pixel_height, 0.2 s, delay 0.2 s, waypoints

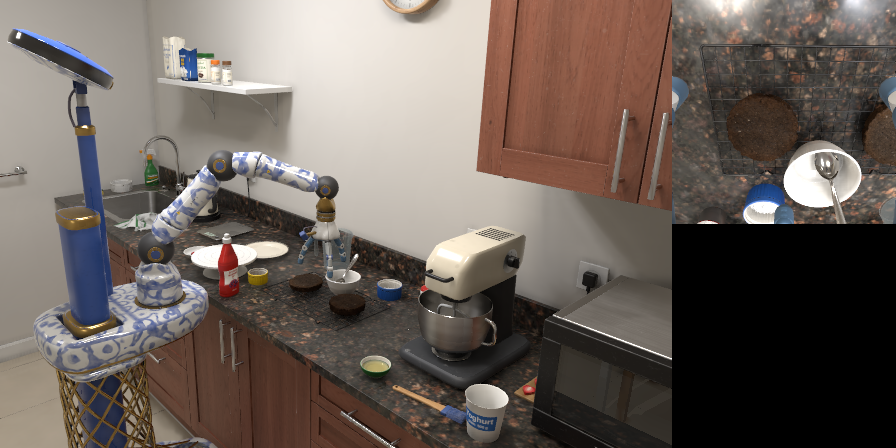R -29 689 1724, -2 100 0, -22 -1 98, 142, tips 0 -82 147, 71 41 147, -71 41 147. Base. Camera 871, 0 31 95, 100 -1 0

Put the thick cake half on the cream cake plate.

R331275143500509499500i500500500m500500500 B500499500
